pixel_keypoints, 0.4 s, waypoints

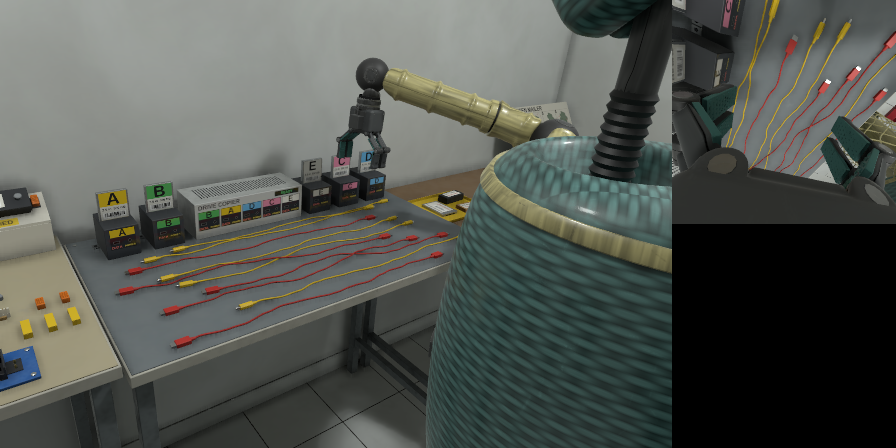R 66 -167 1361, -12 93 33, 70 32 -64, 112. Base. Camera 598, 6 -91 -41

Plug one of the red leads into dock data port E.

R542344519524398528553417521 B500500500
